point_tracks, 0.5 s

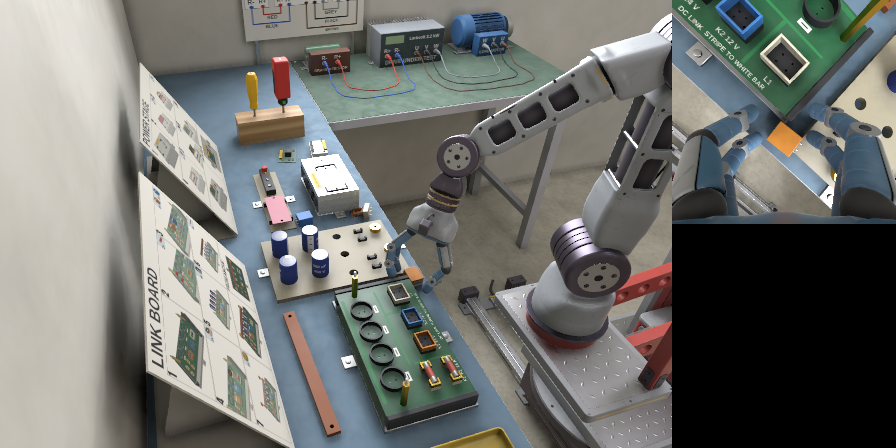R 150 102 996, -30 90 32, -88 -39 28, 55, tips 18 -35 147, 18 35 146, -18 35 147, -18 -35 147. Base. Camera 715, 0 -79 -62
0: (433.3, 219.8, 0.958)
1: (428.8, 282.8, 0.985)
2: (394.0, 266.8, 1.007)
3: (0.018, -0.035, 0.147)
4: (0.018, 0.035, 0.146)
5: (-0.018, 0.035, 0.147)
6: (-0.018, -0.035, 0.147)
base: (0.000, 0.000, 0.000)

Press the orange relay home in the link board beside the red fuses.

0: (433.2, 220.0, 0.958)
1: (425.1, 281.4, 0.988)
2: (397.1, 268.4, 1.005)
3: (0.018, -0.027, 0.147)
4: (0.018, 0.028, 0.147)
5: (-0.018, 0.027, 0.147)
6: (-0.018, -0.026, 0.147)
